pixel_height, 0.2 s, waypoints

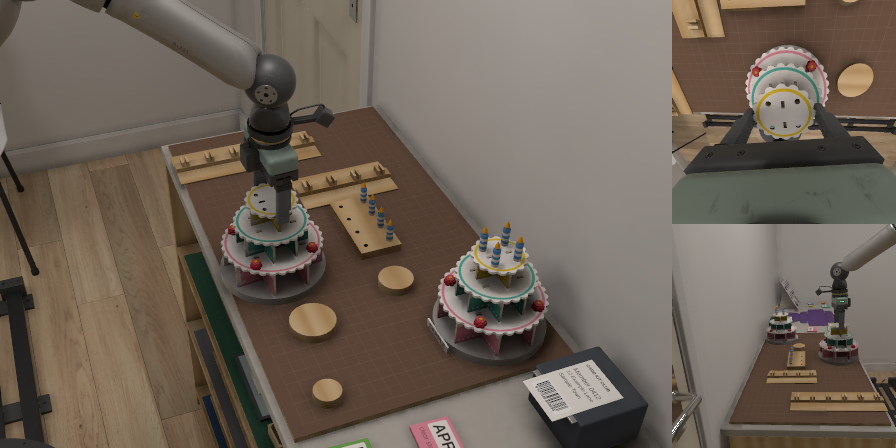R -96 842 1137, -3 100 7, 43 8 -90, 85. Base. Camera 1004, 1 62 79, 100 -1 0

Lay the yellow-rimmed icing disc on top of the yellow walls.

R269197162499500500495 B500500500
